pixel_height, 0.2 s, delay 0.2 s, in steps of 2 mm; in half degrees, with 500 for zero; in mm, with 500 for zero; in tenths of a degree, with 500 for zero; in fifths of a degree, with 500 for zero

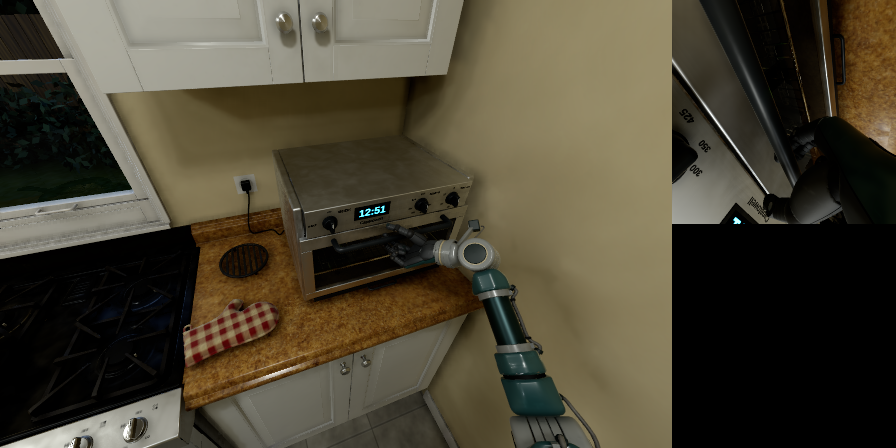R 140 433 522, -83 -24 51, -11 96 28, 36, tips 15 21 125, 23 71 125, 6 72 125, -10 40 66, -21 39 60. Base. Head -14 37. Camera 1616, 0 61 79, 100 0 0

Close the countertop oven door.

R394244586500500500501t501500500i501502500m500500500r500500500l500501501 B500500500
